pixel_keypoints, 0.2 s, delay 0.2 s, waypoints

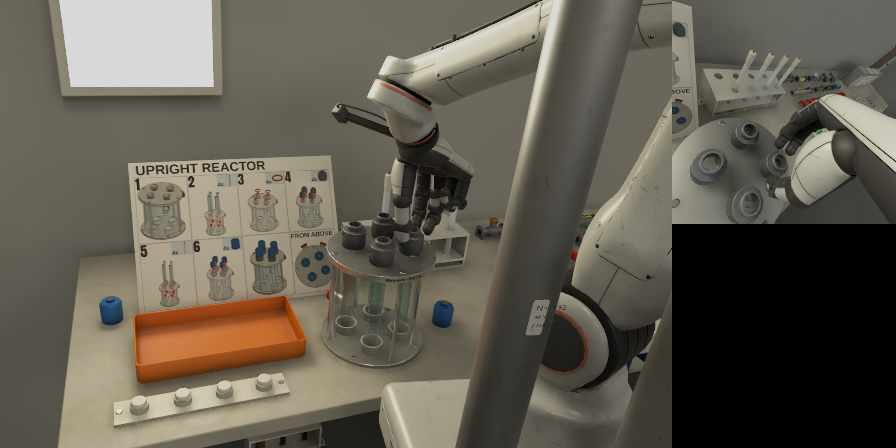R 136 7 965, -7 91 41, 57 -30 76, 46, tips 21 33 177, 33 100 178, 9 100 178, -14 57 93, -30 55 85. Base. Camera 642, 7 -90 -42

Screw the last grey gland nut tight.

R585414500571522496580499508t501501500i500500500m500500500r500500500l500500500 B500500500
